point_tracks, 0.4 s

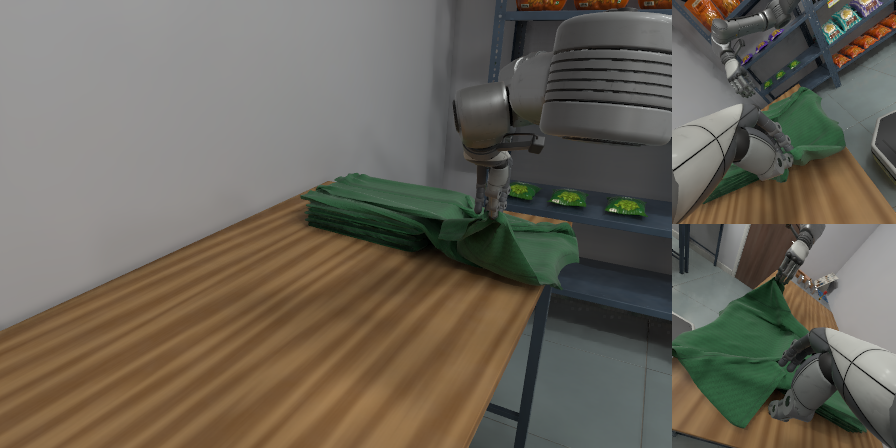R 411 -161 1312, -2 94 33, -62 25 -74, 55, tips 13 15 134, 25 87 136, 6 87 135, -11 87 131. L 285 -23 938, 3 91 42, -44 39 -81, 0, tips 18 -48 132, 26 -62 135, 6 -61 134, -11 -56 131. Base. Camera 475, 0 -93 -36
0: (502.4, 112.1, 1.273)
1: (501.9, 157.7, 1.340)
2: (490.4, 162.2, 1.284)
3: (0.013, 0.015, 0.134)
4: (0.025, 0.087, 0.136)
5: (0.006, 0.087, 0.135)
6: (-0.011, 0.087, 0.131)
10: (498.4, 146.7, 0.888)
11: (490.6, 212.7, 0.930)
12: (492.7, 208.6, 0.946)
13: (0.018, -0.048, 0.132)
14: (0.026, -0.062, 0.135)
15: (0.006, -0.061, 0.134)
16: (-0.011, -0.056, 0.131)
base: (0.000, 0.000, 0.000)

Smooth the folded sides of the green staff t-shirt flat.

0: (503.5, 112.9, 1.278)
1: (503.3, 158.5, 1.344)
2: (491.3, 162.7, 1.292)
3: (0.013, 0.016, 0.134)
4: (0.025, 0.085, 0.136)
5: (0.006, 0.085, 0.135)
6: (-0.011, 0.086, 0.131)
10: (500.1, 131.3, 0.888)
11: (492.4, 197.9, 0.930)
12: (494.5, 194.1, 0.946)
13: (0.019, -0.059, 0.127)
14: (0.024, -0.051, 0.131)
15: (0.006, -0.059, 0.134)
